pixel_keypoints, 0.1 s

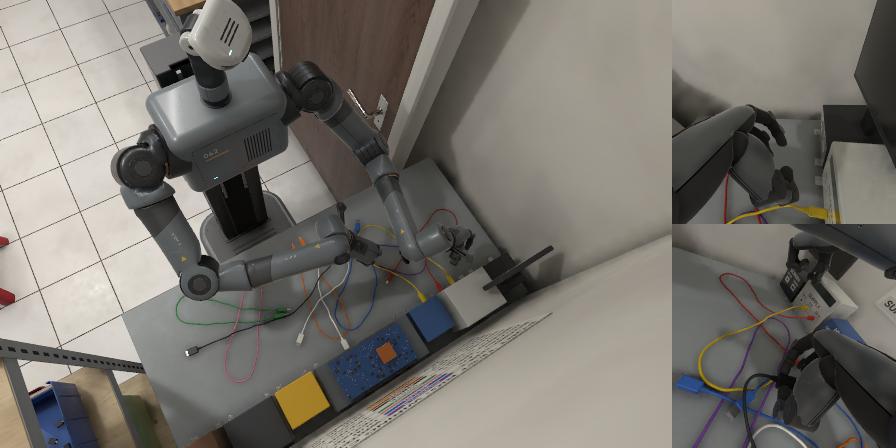R 83 91 1343, -5 30 95, 95 29 -4, 6, tips 16 30 107, 25 60 110, 6 45 64, -13 42 57. L 371 88 1306, 26 62 74, -52 73 -43, 16, tips 18 -24 108, 26 -69 109, 6 -44 75, -13 -40 67. Base. Camera 1342, 7 -35 -93

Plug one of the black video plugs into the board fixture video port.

R529547510523562508528564507t505526484i498474479m500500500r500499500 L621506499620552498626535501t500501500i500500500m500500500r500500500 B500500500
